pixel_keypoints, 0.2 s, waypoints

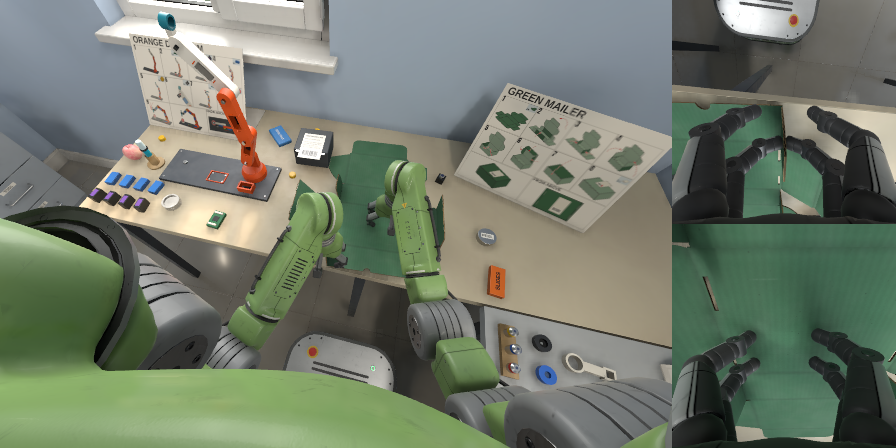R 156 -12 814, 1 34 94, -99 -13 6, 61, tips 18 -38 146, 18 39 146, -18 38 146, -18 -38 146. L -28 90 717, 1 43 90, -99 -13 8, 50, tips 18 33 147, 18 -33 147, -18 -7 139, -18 7 140. Base. Camera 722, 0 -50 -87

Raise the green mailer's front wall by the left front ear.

R555474517560498514539495514t500504500i500496502m500500500r500500500 L488507502476530502504537501i500499500m500511494r500489494 B500500500
